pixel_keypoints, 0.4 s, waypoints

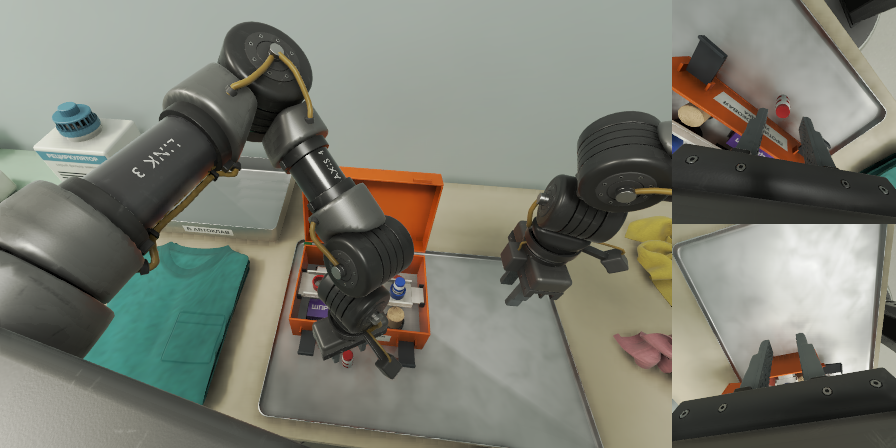R 304 113 569, 0 64 77, -11 77 -63, 31. L 22 227 594, -1 64 77, -92 30 -26, 41. Base. Camera 686, 0 -64 -77

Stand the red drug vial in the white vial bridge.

R706536500 L512653543497700538524682534 B500500500
